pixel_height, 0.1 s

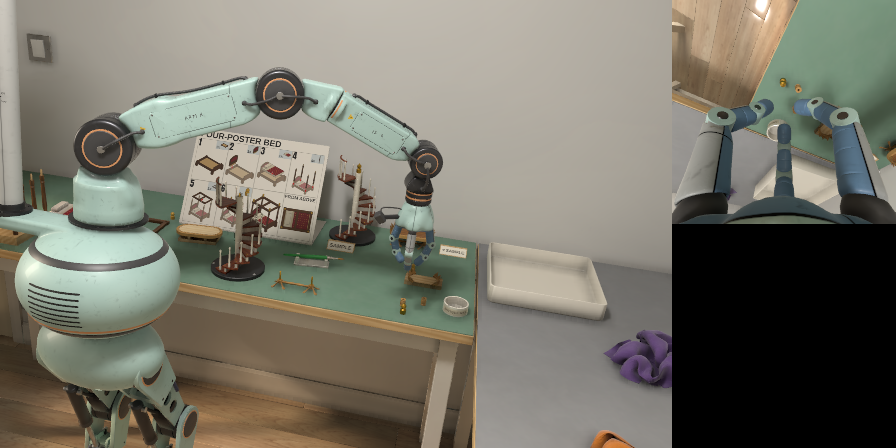R 227 650 1350, -1 100 0, 21 0 98, 29, tips 0 -22 147, 19 11 146, -19 11 147. Base. Camera 795, 3 39 92, 100 -8 0

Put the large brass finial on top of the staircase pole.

R408275104500500499500t500499500i500500500m500500500 B500500500
